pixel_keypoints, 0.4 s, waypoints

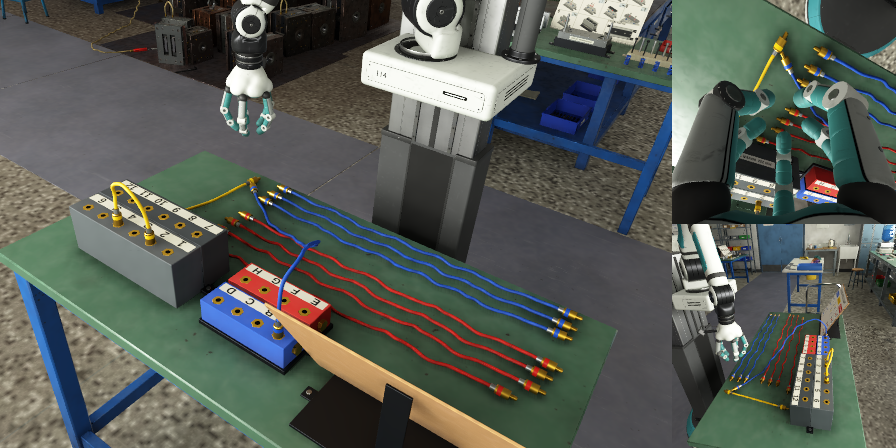R -206 -236 1371, -8 80 60, 43 57 -70, 41, tips 0 -28 147, 28 -9 146, 17 23 147, -17 23 147, -28 -9 147. Base. Camera 798, 6 -82 -57

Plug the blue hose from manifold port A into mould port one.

R414343544410398543419418541t500500500i500500500m500500500r500500500l500500500 B500500500
